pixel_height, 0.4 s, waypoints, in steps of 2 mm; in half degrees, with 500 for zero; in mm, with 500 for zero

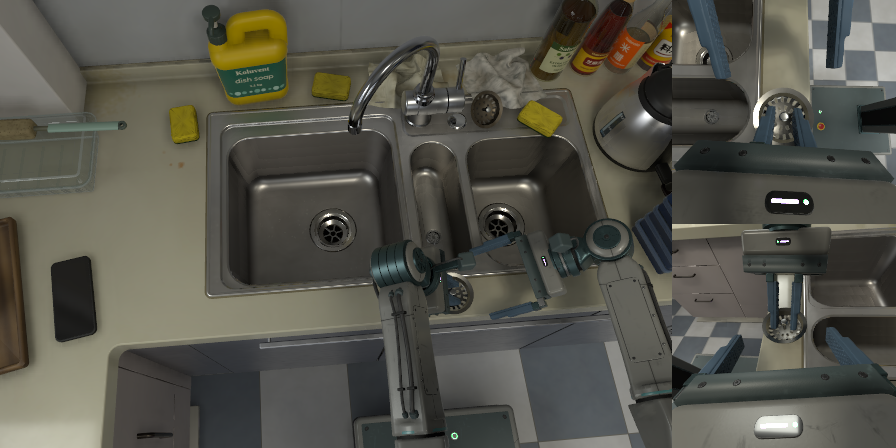R 274 922 256, -85 50 -18, -20 0 98, 110. L 216 952 244, 57 82 1, 1 0 -100, 22. Camera 1798, 0 93 37, 100 0 0

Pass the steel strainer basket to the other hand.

R486281438 L444271463501492491508
